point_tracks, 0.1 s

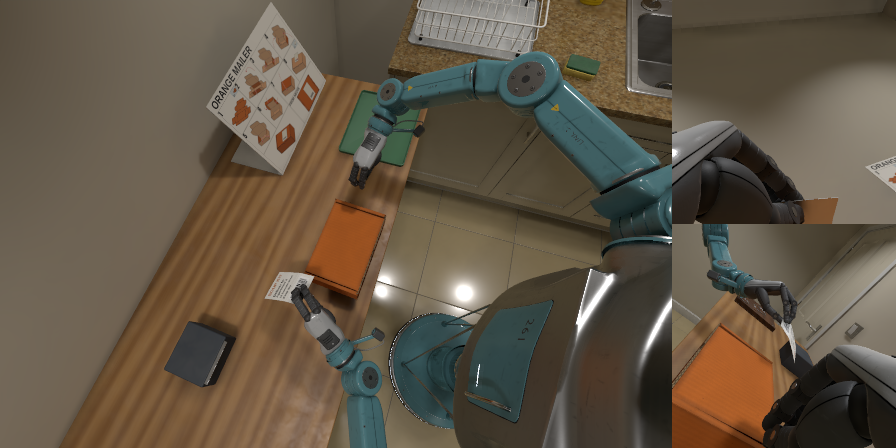R 67 -109 823, -13 62 77, -57 59 -57, 0, tips 15 42 124, 22 51 126, 4 49 125. L -72 152 702, -48 -62 63, 42 46 78, 0, tips 14 -42 123, 20 -51 125, 4 -56 124. Base. Camera 1762, -7 -38 -92
0: (370.3, 145.0, 0.730)
1: (362.3, 180.0, 0.828)
2: (358.3, 183.9, 0.817)
3: (0.015, 0.042, 0.124)
4: (0.022, 0.051, 0.126)
5: (0.004, 0.049, 0.125)
10: (328.0, 334.8, 0.627)
11: (305.4, 291.4, 0.710)
12: (301.0, 288.8, 0.694)
13: (0.014, -0.042, 0.123)
14: (0.020, -0.051, 0.125)
15: (0.004, -0.056, 0.124)
base: (0.000, 0.000, 0.000)

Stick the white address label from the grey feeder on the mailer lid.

0: (370.3, 144.9, 0.730)
1: (362.3, 180.0, 0.829)
2: (358.3, 183.8, 0.817)
3: (0.015, 0.045, 0.123)
4: (0.021, 0.048, 0.124)
10: (347.6, 313.1, 0.642)
11: (322.7, 272.8, 0.723)
12: (318.9, 269.9, 0.707)
13: (0.019, -0.053, 0.119)
14: (0.020, -0.041, 0.121)
15: (0.004, -0.052, 0.122)
